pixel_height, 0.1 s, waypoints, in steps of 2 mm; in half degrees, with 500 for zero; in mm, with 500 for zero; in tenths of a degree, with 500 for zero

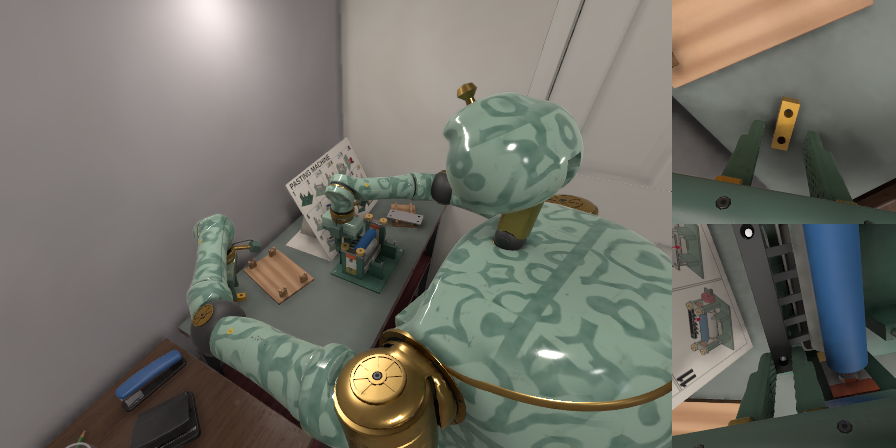R 0 641 712, -1 100 0, 86 1 -51, 16. L -311 671 585, -1 100 0, 17 0 -99, 37. Base. Camera 1514, -2 61 79, 100 3 0

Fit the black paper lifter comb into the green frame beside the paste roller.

R342250431500500500492 L233288421 B500500499
